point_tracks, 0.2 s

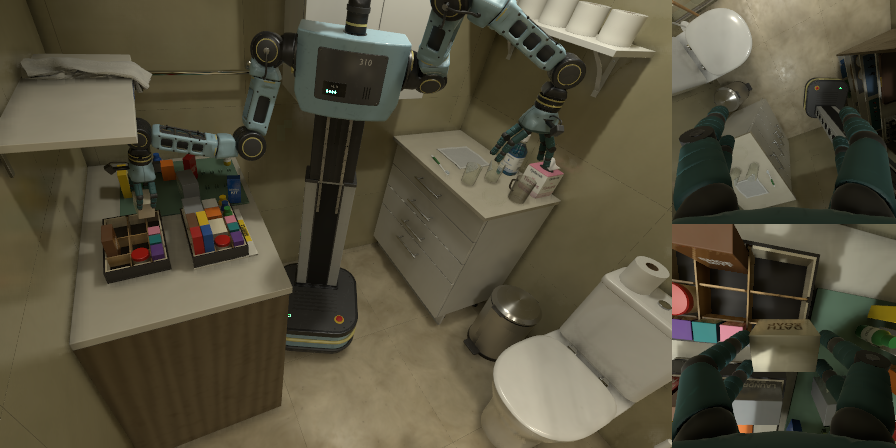R -603 -85 1109, -28 74 62, -55 -65 53, 68, tips 19 -41 131, 19 43 131, -19 43 131, -19 -42 131. L 491 -179 943, -13 76 64, -99 -10 -8, 112, tips 19 66 131, 19 -66 131, -19 -66 131, -19 66 131. Base. Camera 863, 13 -76 -64
0: (139.6, 163.4, 1.035)
1: (145.8, 204.4, 1.085)
2: (138.5, 187.3, 1.132)
3: (0.019, -0.041, 0.131)
4: (0.019, 0.043, 0.131)
5: (-0.019, 0.043, 0.131)
6: (-0.019, -0.042, 0.131)
10: (542.4, 112.5, 0.866)
11: (496.0, 152.8, 0.938)
12: (543.1, 158.6, 0.948)
13: (0.019, 0.066, 0.131)
14: (0.019, -0.066, 0.131)
15: (-0.019, -0.066, 0.131)
16: (-0.019, 0.066, 0.131)
base: (0.000, 0.000, 0.000)

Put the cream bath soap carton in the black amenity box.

0: (130.4, 173.5, 0.986)
1: (138.4, 214.9, 1.038)
2: (134.8, 200.1, 1.083)
3: (0.019, -0.032, 0.131)
4: (0.019, 0.029, 0.130)
5: (-0.019, 0.029, 0.130)
6: (-0.019, -0.030, 0.130)
10: (542.6, 112.6, 0.866)
11: (496.2, 152.9, 0.937)
12: (543.3, 158.7, 0.948)
